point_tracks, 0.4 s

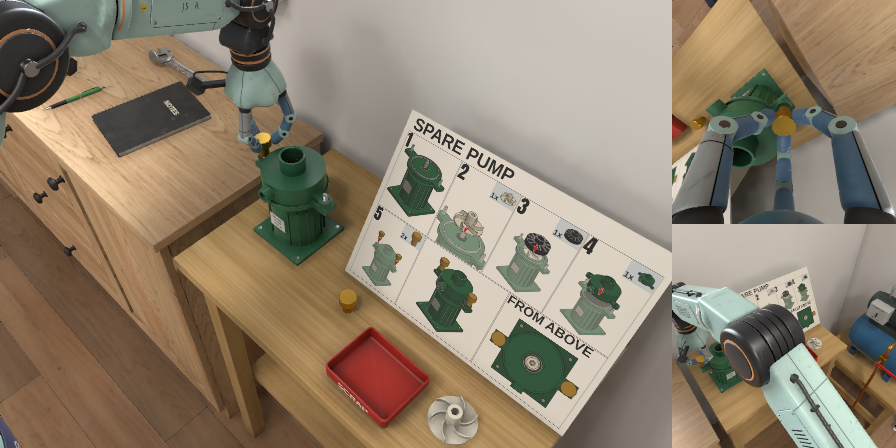R -124 -144 1017, 1 66 75, 36 -70 62, 23, tips 0 -19 146, 17 9 145, -17 10 146. Camera 1625, -2 -66 -75
0: (253.0, 76.1, 0.927)
1: (255.3, 144.8, 1.003)
2: (266.7, 129.0, 1.030)
3: (0.000, -0.019, 0.146)
4: (0.017, 0.009, 0.145)
5: (-0.017, 0.010, 0.146)

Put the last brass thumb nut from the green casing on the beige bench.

0: (253.7, 75.4, 0.926)
1: (266.1, 140.6, 1.008)
2: (257.6, 131.4, 1.024)
3: (0.000, 0.002, 0.135)
4: (-0.006, -0.004, 0.130)
5: (0.008, -0.005, 0.130)
